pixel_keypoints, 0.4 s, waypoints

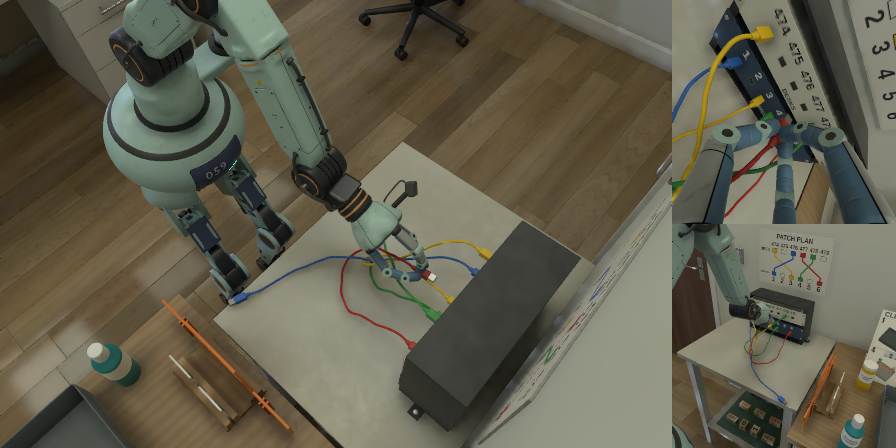R 151 79 941, 72 68 16, -33 53 -78, 4, tips 0 -14 145, 2 1 140, -11 8 146. Base. Camera 1016, -5 -51 -86

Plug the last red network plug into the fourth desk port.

R553516491598584489594598485t500521488i489493491m523479480 B500500500
